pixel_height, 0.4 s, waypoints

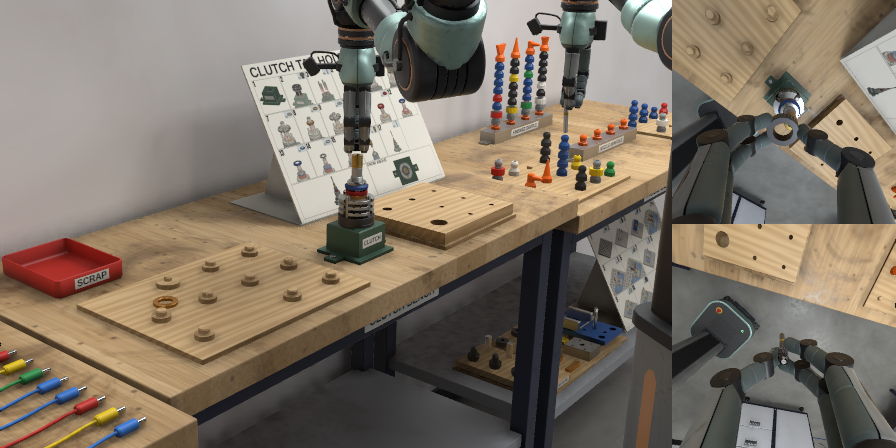R 399 333 1616, 0 100 1, 37 -1 93, 0, tips 0 -8 145, 12 7 147, -12 0 145. L 36 376 1490, 1 100 0, 1 0 100, 24, tips 0 22 145, 12 -20 146, -12 -20 146. Base. Camera 567, 0 33 94, 100 -1 0

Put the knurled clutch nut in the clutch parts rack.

R570098234t500507497i500489495m500498499 L346155181500550500485t500481493i500515495m500513495 B500500500
